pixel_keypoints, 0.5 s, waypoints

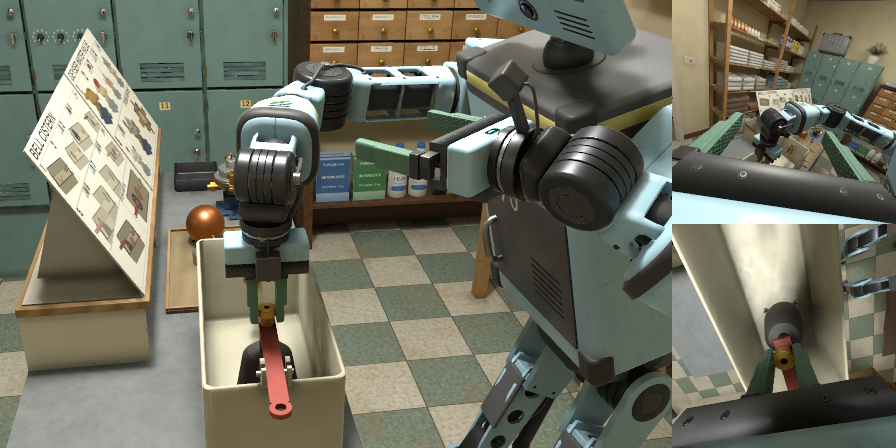R -97 125 1047, -3 89 45, 99 -5 16, 25. L 72 -94 787, -73 -26 63, 68 -34 65, 110. Base. Camera 798, 3 -90 -44

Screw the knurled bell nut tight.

R429518500409632500448629500 L665401500 B500500500
